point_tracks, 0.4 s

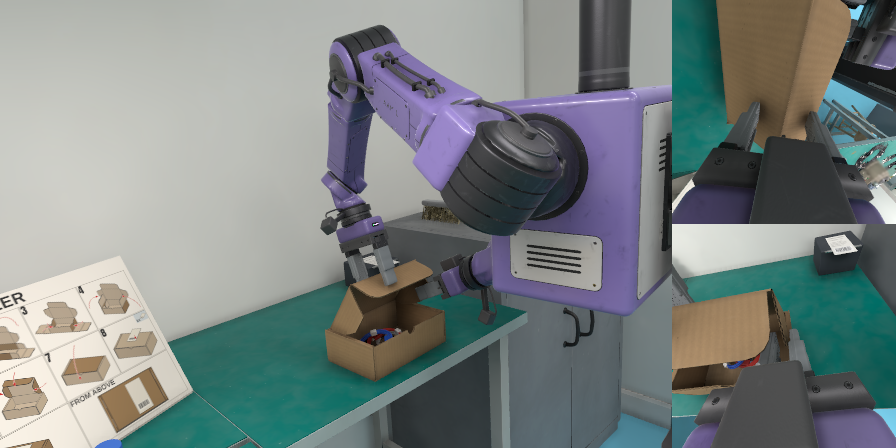R 194 143 1115, -56 35 75, 73 -22 65, 18. L 80 114 1037, 31 95 -5, 60 -23 -77, 67. Base. Camera 504, -9 -97 -21
0: (467.7, 274.4, 1.025)
1: (420.2, 292.5, 1.103)
2: (431.0, 287.2, 1.127)
10: (356.8, 222.9, 1.042)
11: (390.3, 276.8, 1.003)
12: (361.5, 283.2, 1.070)
base: (0.000, 0.000, 0.000)

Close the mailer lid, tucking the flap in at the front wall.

0: (480.6, 269.0, 1.004)
1: (431.3, 287.9, 1.082)
2: (442.0, 282.3, 1.107)
10: (359.9, 224.7, 1.037)
11: (391.1, 280.8, 1.004)
12: (362.6, 284.6, 1.068)
